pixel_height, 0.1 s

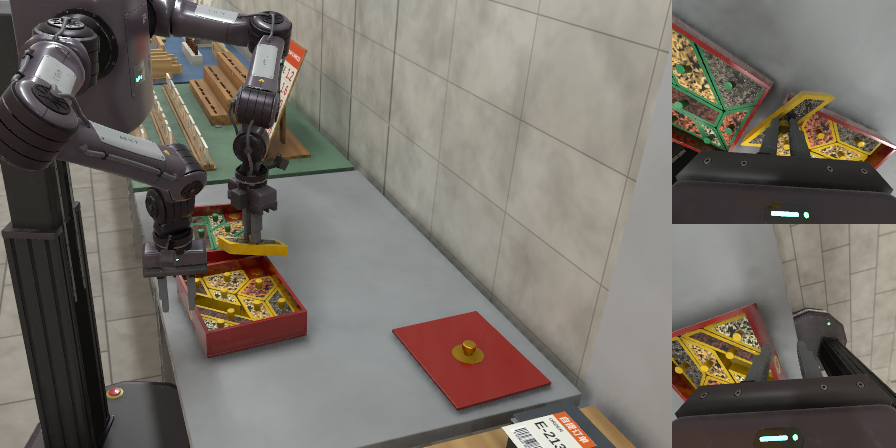R -266 705 1068, 0 100 0, -98 0 -20, 36. L -154 681 1306, -1 100 0, 70 0 -72, 14. Base. Camera 795, 2 44 90, 100 -4 0

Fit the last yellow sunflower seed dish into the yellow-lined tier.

R178302091 L252234115500500500486 B500499491
